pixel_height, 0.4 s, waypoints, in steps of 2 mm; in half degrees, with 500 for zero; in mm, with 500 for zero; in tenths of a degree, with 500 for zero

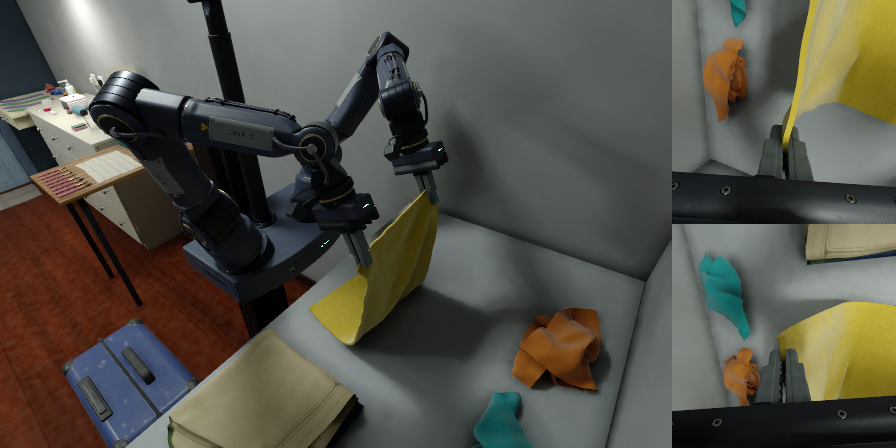R 16 441 503, 30 92 -26, -70 40 59, 3. L 180 441 695, 30 92 -25, -70 39 60, 3. Base. Camera 1600, -4 58 81, 100 8 0

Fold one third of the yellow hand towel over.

R367266573499500499502 L434204572499500500497 B500500500
